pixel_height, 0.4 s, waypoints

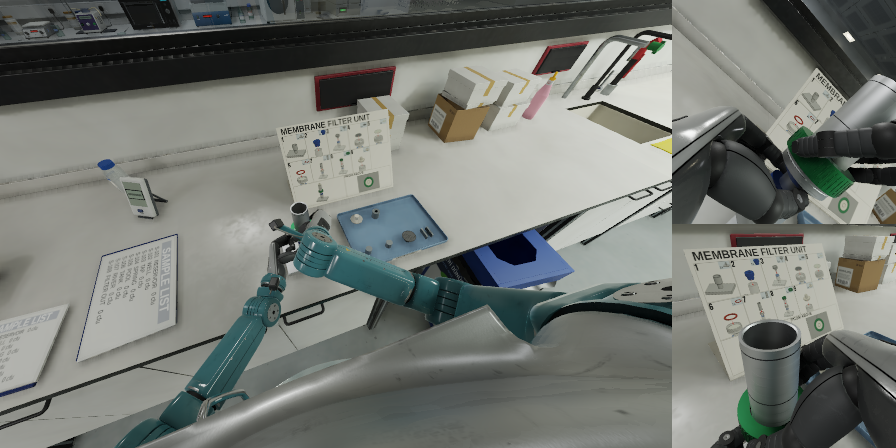R -88 498 381, -52 76 38, 59 0 81, 62, tips 16 5 124, 22 82 125, 5 82 125. L -98 541 377, 76 2 65, 65 1 -76, 10, tips 16 -29 124, 15 -64 126, 7 -45 64. Base. Camera 653, 0 78 62, 100 0 0

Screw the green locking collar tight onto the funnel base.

R304228153500549499485t500514500i499492499m500496500 L302237112500500500490t502495499i501508498m500501500 B500500500
